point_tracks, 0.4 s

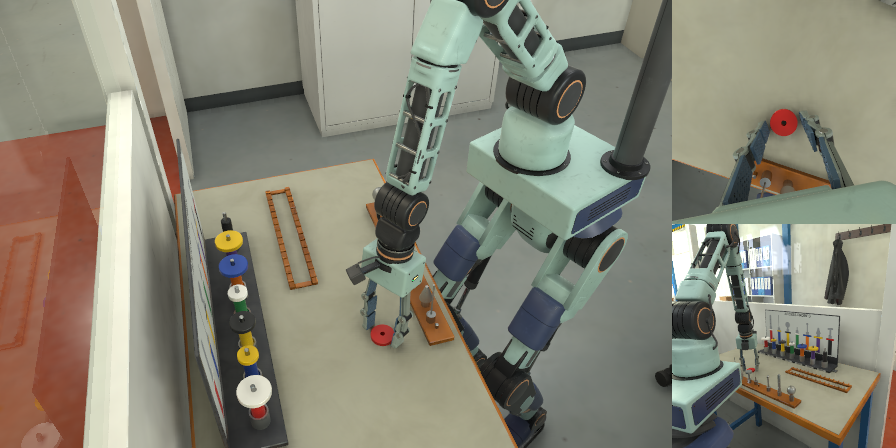R 90 195 1153, -6 81 59, -75 -42 51, 56. Base. Camera 946, -4 -74 -67
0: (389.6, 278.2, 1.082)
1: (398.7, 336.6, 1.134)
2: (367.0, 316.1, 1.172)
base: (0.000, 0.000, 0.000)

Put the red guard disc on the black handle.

0: (389.6, 278.4, 1.083)
1: (395.4, 334.7, 1.138)
2: (370.1, 318.3, 1.169)
